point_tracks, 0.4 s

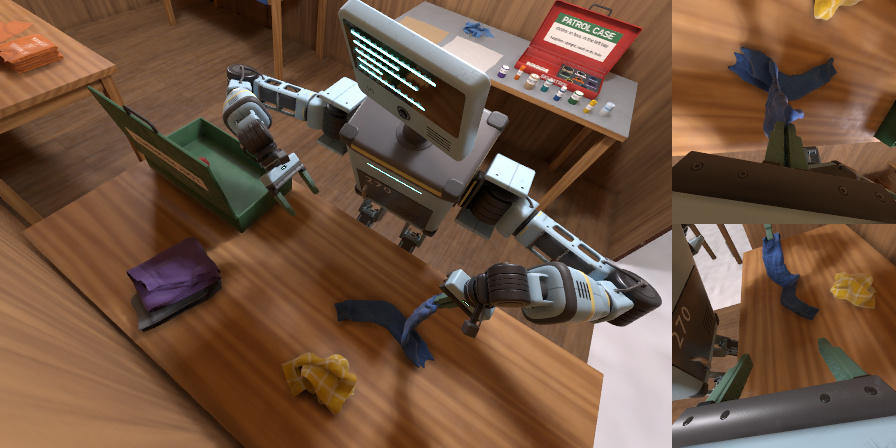R -92 -66 890, 56 76 32, -58 64 -50, 91. L 260 194 788, -33 36 87, -71 -70 2, 4. Base. Camera 941, 11 -58 -81
0: (275.7, 164.3, 0.851)
1: (314.5, 188.0, 0.918)
2: (289.3, 211.9, 0.862)
10: (474.3, 292.9, 0.683)
11: (436.4, 297.7, 0.788)
12: (443.3, 304.5, 0.787)
base: (0.000, 0.000, 0.000)

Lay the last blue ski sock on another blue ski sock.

0: (275.6, 164.3, 0.851)
1: (314.4, 187.9, 0.918)
2: (289.2, 211.9, 0.862)
10: (444.8, 290.5, 0.723)
11: (414.7, 299.7, 0.826)
12: (421.0, 304.4, 0.826)
